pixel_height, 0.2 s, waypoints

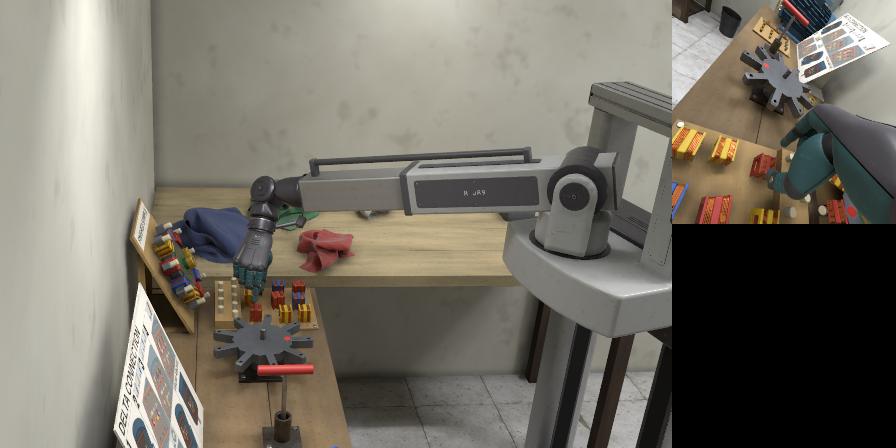R -119 911 1679, -1 100 0, -20 0 -98, 19, tips 15 21 122, 15 73 123, 6 37 87, -9 31 79, -19 32 71. Base. Camera 986, 3 40 92, 100 -7 0

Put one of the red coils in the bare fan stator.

R256294065500483500500t500500500i500500500m500500500r500500499l500501501 B500500500
